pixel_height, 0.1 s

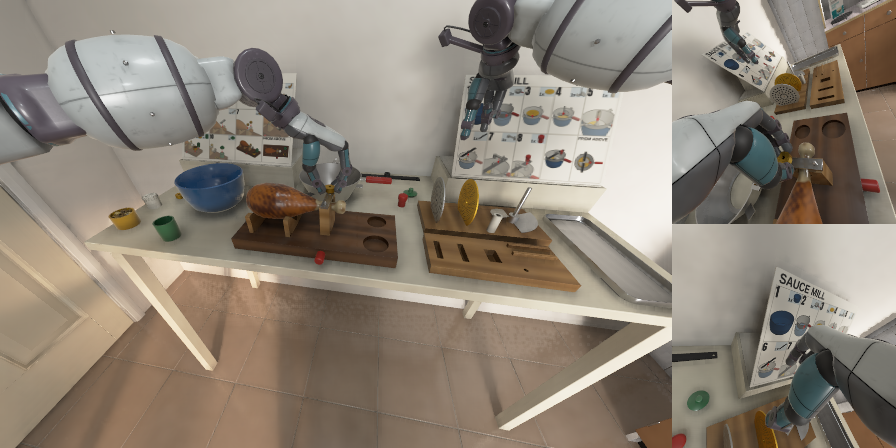R 368 148 623, 1 100 -1, 77 0 64, 59, tips 21 4 153, 21 112 155, 9 54 93. L -17 248 492, 6 100 -2, -94 5 -34, 16, tips 21 -40 153, 34 -76 154, 9 -76 154. Base. Head 0 36. Camera 390, 0 59 80, 100 0 0

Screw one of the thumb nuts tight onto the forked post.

R475127242500500500499t500500500i500500500m500500499 L327184143500524500485t499491497i499505498m500504499 B500500500 E500500
